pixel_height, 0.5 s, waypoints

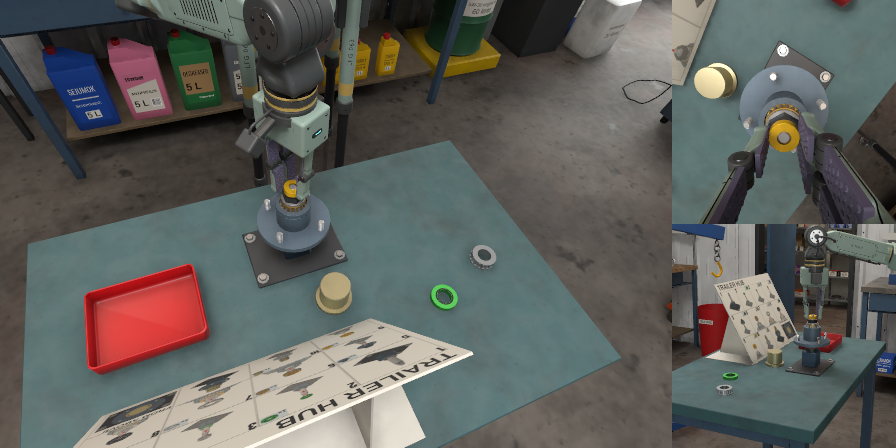R -33 455 402, 0 100 -1, -79 0 62, 26. Base. Camera 642, 6 81 58, 100 -7 0

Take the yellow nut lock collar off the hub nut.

R283173212500500500490 B500500500
